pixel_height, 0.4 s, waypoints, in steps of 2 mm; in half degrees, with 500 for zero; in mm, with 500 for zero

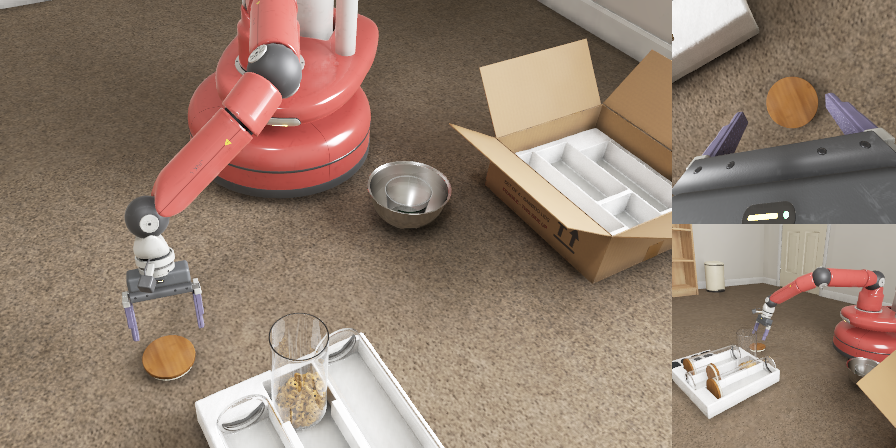R -285 1039 838, 11 93 -35, -96 0 -29, 110. Camera 1138, 2 67 74, 100 -3 0

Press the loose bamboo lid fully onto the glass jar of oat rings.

R166342029499499500500
